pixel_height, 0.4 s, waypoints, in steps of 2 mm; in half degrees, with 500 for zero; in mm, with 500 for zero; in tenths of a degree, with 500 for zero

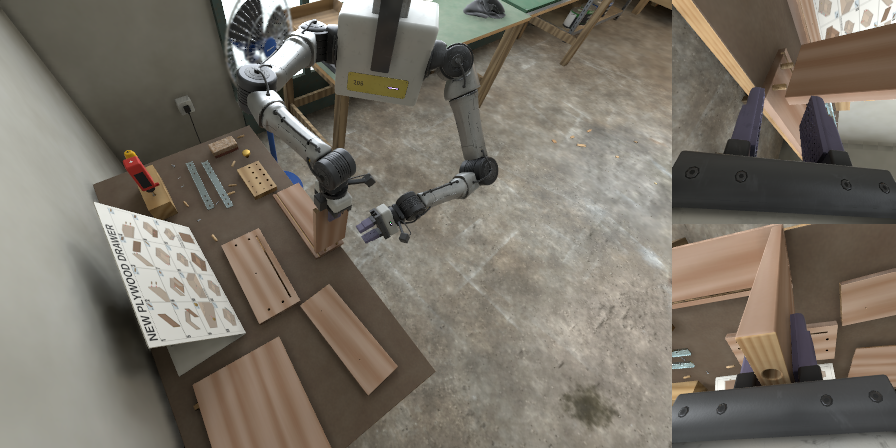R 23 696 474, 0 100 0, 56 0 -83, 15. L 132 852 502, -85 32 -42, -47 -82 33, 35. Base. Camera 1700, 4 85 53, 100 -5 0

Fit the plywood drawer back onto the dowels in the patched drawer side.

R331213498500500500485 L363232424500500500500 B500500500
